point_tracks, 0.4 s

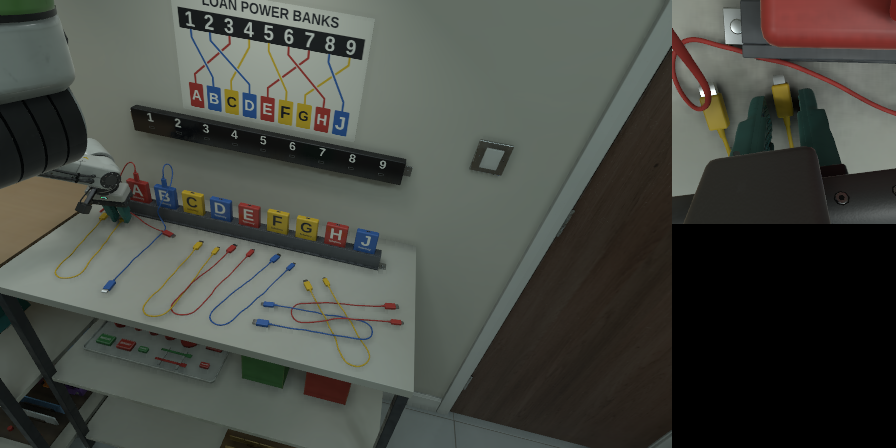R -625 -21 1056, -13 63 77, 99 10 8, 24. Base. Camera 1549, 13 -81 -58
0: (105.4, 186.6, 0.964)
1: (112.3, 214.8, 1.054)
2: (128.0, 216.4, 1.058)
base: (0.000, 0.000, 0.000)

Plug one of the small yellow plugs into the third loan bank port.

0: (105.3, 186.6, 0.964)
1: (116.5, 215.3, 1.055)
2: (123.6, 216.0, 1.057)
